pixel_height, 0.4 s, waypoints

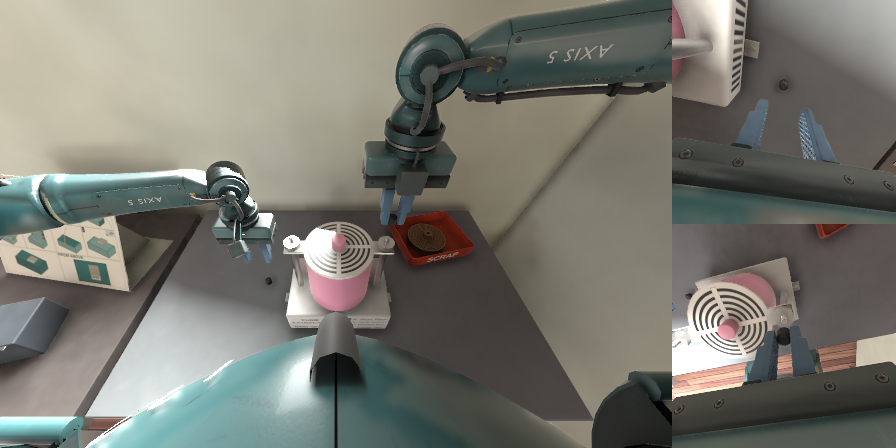R 95 259 270, 1 100 -1, 100 -1 -1, 15. L -184 434 313, 0 100 0, -100 0 0, 37. Base. Head 0 46. Camera 556, 0 72 70, 100 0 0

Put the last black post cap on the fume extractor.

R392215297500500500485 L264272052500500500500 B500500500
